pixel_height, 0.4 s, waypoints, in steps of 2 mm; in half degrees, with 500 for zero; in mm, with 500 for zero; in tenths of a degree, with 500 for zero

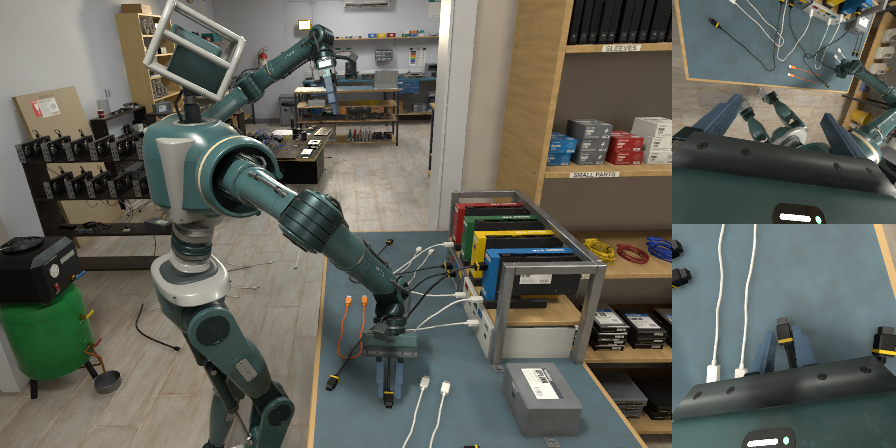R 93 674 696, -5 88 -48, -99 0 10, 25. L -11 185 1342, 16 90 -41, -9 -40 -91, 110. Base. Camera 1514, -1 39 92, 100 3 0

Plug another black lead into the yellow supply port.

R388391419500500500475 L333104665
